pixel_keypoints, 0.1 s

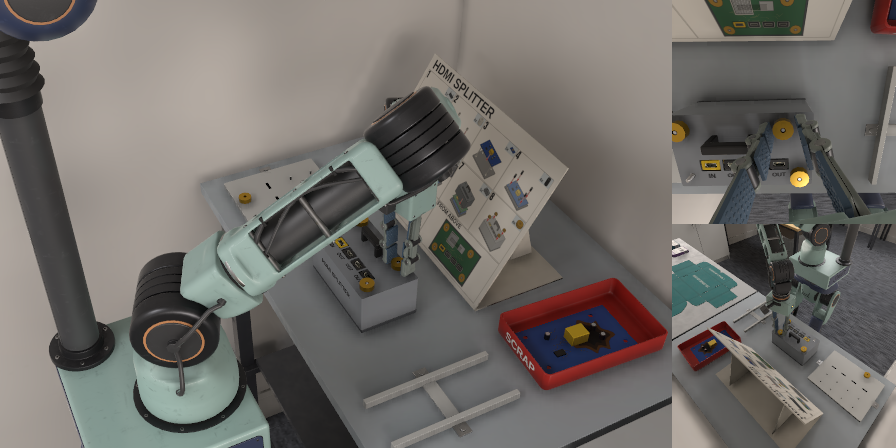R 107 56 1505, 0 76 65, 65 49 -58, 31. Base. Camera 1970, 0 -77 -64

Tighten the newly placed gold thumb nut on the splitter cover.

R565466500553541496570554505 B500500500
